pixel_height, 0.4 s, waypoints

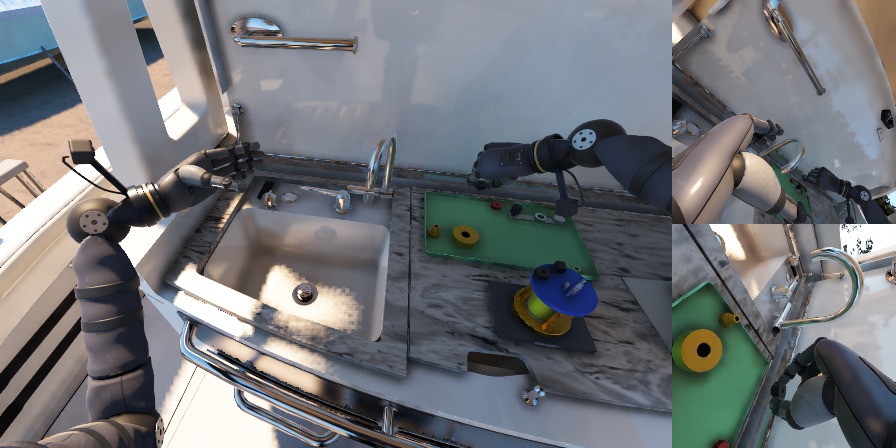R 328 421 535, 15 83 53, -97 1 25, 7, tips 15 32 124, 15 63 125, 7 44 63, -10 41 57, -22 40 52. L -145 286 410, 100 -7 2, 1 -7 -100, 96, tips 15 12 123, 21 -106 124, 4 -106 125, -13 -107 122, -28 -104 102. Base. Camera 542, 0 72 70, 100 0 0

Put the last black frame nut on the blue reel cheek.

R527211142500506502493t501509498i501491498m500500500r500501499l500500499 L246165256500500500500 B500500500
